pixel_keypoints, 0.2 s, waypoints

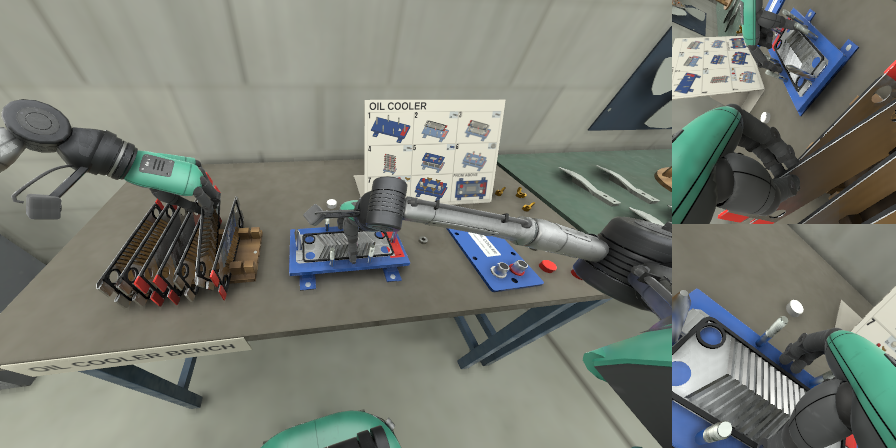R 28 36 526, -5 70 72, -18 -71 68, 86, tips 15 -7 125, 23 95 125, 6 94 126, -10 43 56, -22 42 50. L -269 -30 455, -3 44 90, -99 8 -7, 0, tips 15 -40 124, 23 -54 125, 5 -53 125, -10 -40 61, -21 -40 55. Base. Head -14 37. Camera 1296, 3 -72 -70

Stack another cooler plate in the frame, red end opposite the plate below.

R518447463517542460507485477t500495499i500507500m500510500r500498503l501498503 L316423413358468452368467451t502484493i498508496m500509496r500500498l500500498 B500500500
